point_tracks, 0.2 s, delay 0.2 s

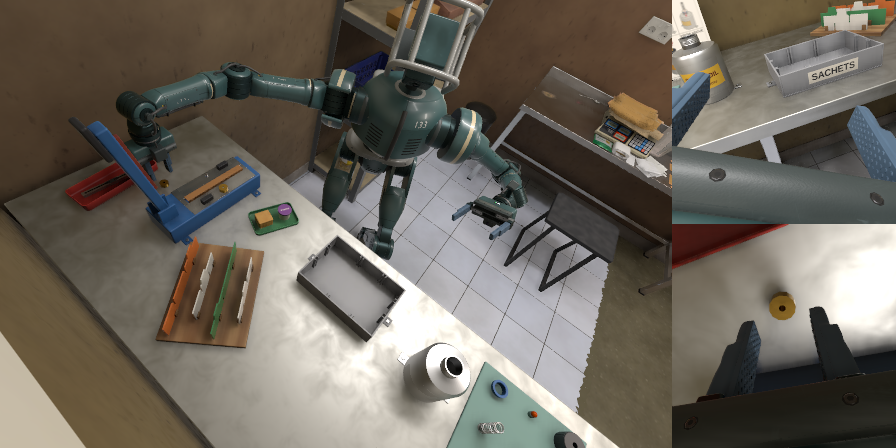R -499 -149 880, -19 56 81, 62 -57 54, 41. L 392 4 883, -80 43 -41, -59 -44 68, 110. Base. Camera 1585, 19 -56 -81
0: (146.9, 137.7, 0.783)
1: (149.4, 175.9, 0.863)
2: (169.1, 165.7, 0.896)
10: (497.3, 207.2, 0.932)
11: (453.3, 214.8, 0.927)
12: (494.0, 235.0, 0.838)
base: (0.000, 0.000, 0.000)

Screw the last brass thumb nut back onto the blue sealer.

0: (148.1, 141.7, 0.792)
1: (151.3, 178.6, 0.874)
2: (169.3, 169.0, 0.904)
10: (497.3, 207.1, 0.932)
11: (453.3, 214.8, 0.927)
12: (494.0, 234.9, 0.838)
